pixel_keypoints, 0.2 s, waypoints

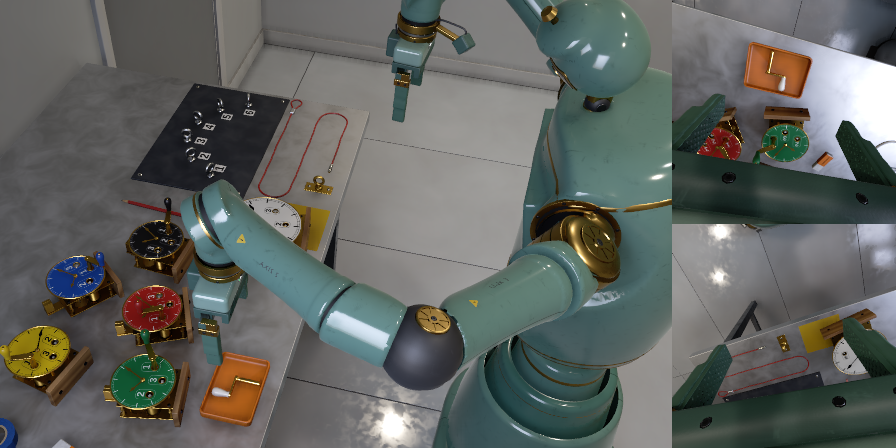R 126 -225 1235, -5 71 70, -33 65 -69, 110. L -154 140 1000, -5 71 70, -19 68 -71, 110. Camera 1009, 5 -71 -70

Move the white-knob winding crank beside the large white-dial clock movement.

R575238518576299516558357517 L387583523379719521405613520
